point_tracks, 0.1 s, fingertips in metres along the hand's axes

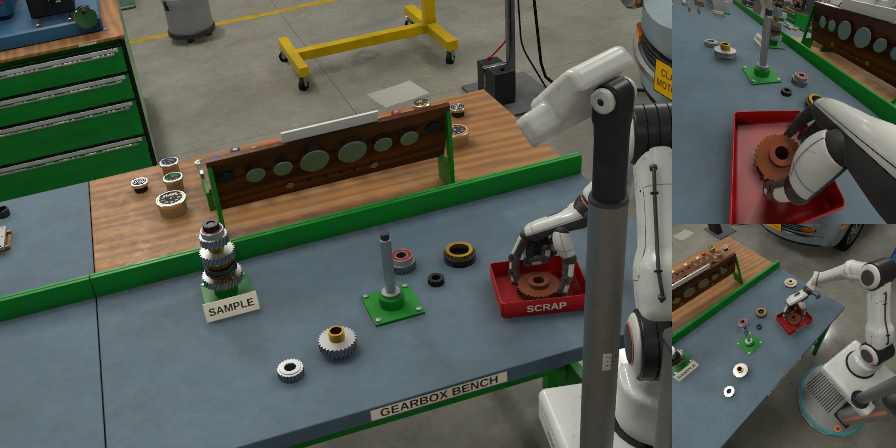R 467 134 1995, -6 96 26, -85 -19 49, 61, tips 21 11 177, 21 122 178, 9 64 89, -15 61 79, -31 59 72. Base. Camera 1249, -12 -84 -53
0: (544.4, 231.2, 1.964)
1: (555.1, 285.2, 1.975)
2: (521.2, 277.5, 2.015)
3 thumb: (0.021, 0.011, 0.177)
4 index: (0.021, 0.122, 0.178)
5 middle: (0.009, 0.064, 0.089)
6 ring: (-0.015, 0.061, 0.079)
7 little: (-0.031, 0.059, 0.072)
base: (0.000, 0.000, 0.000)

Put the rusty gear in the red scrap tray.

0: (544.6, 231.2, 1.963)
1: (552.3, 284.6, 1.978)
2: (524.1, 278.2, 2.011)
3 thumb: (0.022, 0.011, 0.177)
4 index: (0.021, 0.121, 0.178)
6 ring: (-0.014, 0.061, 0.079)
7 little: (-0.032, 0.059, 0.072)
